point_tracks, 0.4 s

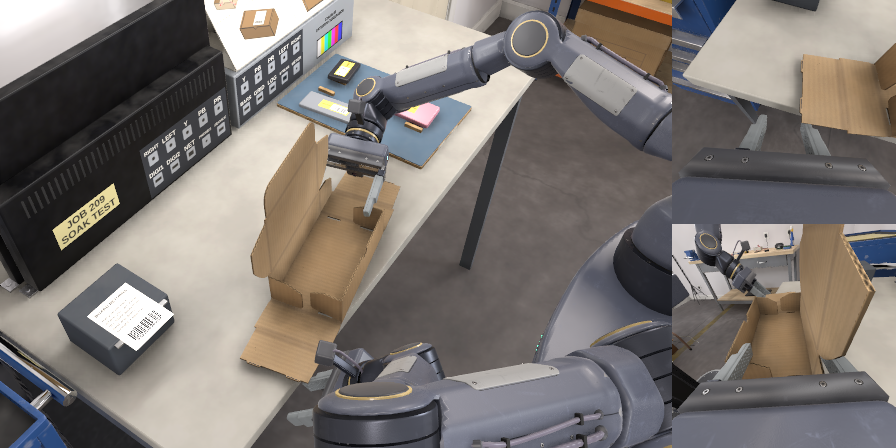R 7 -40 1144, -31 88 -37, -94 -24 22, 93. L -46 260 950, -65 32 69, 35 -68 64, 48. Base. Camera 875, 3 -68 -74
0: (359.0, 143.9, 1.188)
1: (369.5, 208.0, 1.131)
2: (308.7, 192.9, 1.156)
10: (358.9, 388.6, 0.867)
11: (312.6, 380.5, 0.972)
12: (294.7, 420.5, 0.928)
base: (0.000, 0.000, 0.000)

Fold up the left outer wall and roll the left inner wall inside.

0: (359.6, 147.7, 1.193)
1: (369.2, 212.5, 1.139)
2: (309.2, 196.2, 1.162)
10: (367.7, 349.4, 0.838)
11: (318.9, 345.3, 0.943)
12: (300.7, 384.9, 0.899)
